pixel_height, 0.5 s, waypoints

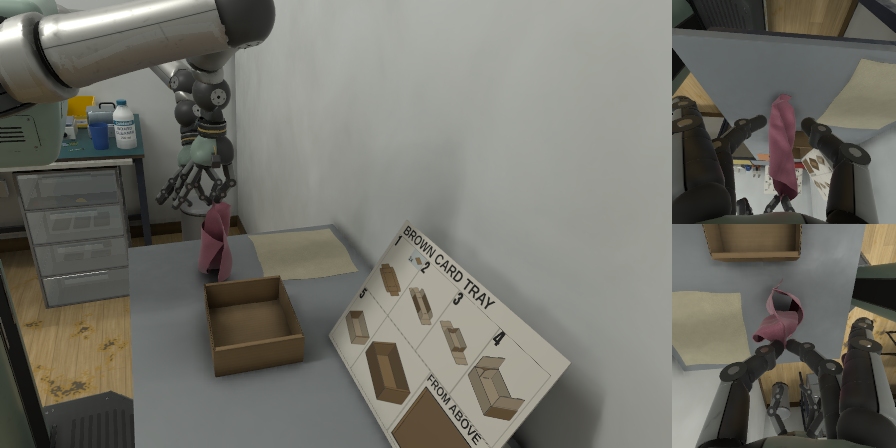R -245 446 972, -3 100 -1, -93 -3 -37, 1, tips 0 -9 146, 23 83 143, 0 9 149, -23 78 145. L -325 536 1148, 19 88 -44, 93 -1 37, 39, tips 0 29 145, 23 -98 133, 0 -28 146, -23 -103 129. Base. Camera 670, 3 45 89, 100 -8 0

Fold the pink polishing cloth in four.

R211172281500500500499t500511495i500505496m500482492r500500500 L200198139487500493501t500500500i500496496m500499500r500500500 B500500500
